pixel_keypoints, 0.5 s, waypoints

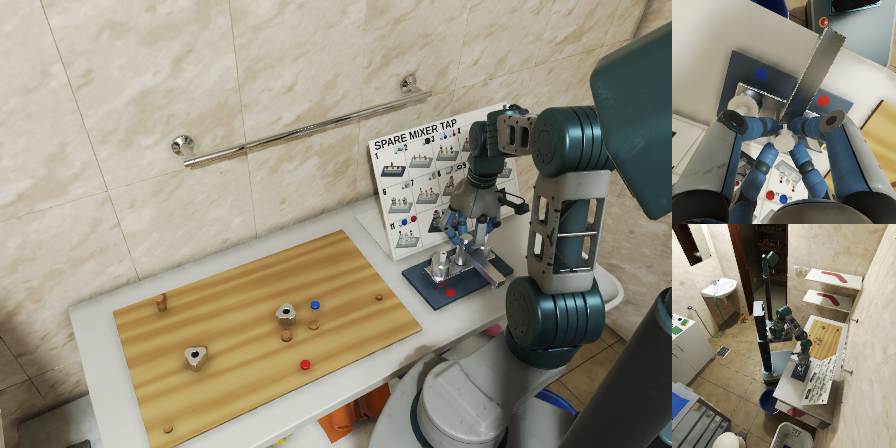R 295 31 1164, -2 75 66, -99 8 -11, 26, tips 0 -23 157, 23 0 158, 0 22 157, -22 0 157. Base. Camera 916, 2 -74 -67

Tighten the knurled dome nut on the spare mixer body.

R639457500635522494622515507t500519490i470500483m500472484r526500485 B500500500
